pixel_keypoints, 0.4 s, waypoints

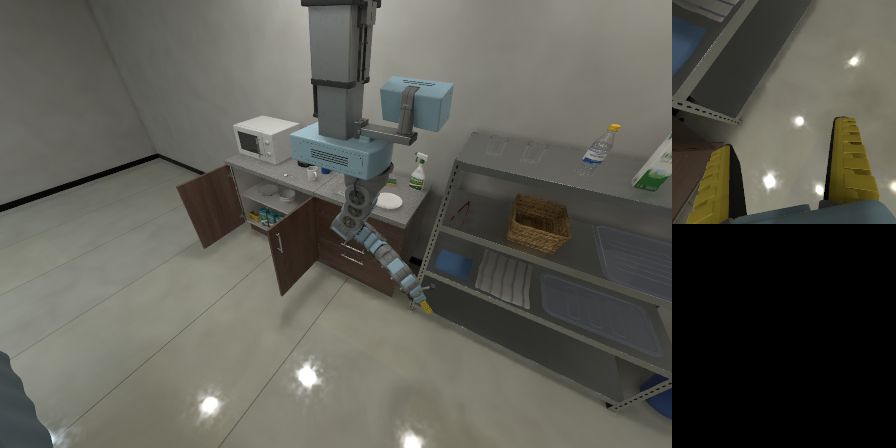R 457 404 1291, 53 59 60, 19 61 -77, 92. Base. Camera 1816, 0 -78 -62

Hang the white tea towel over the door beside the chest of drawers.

R579600500582601500592629500 B555500550
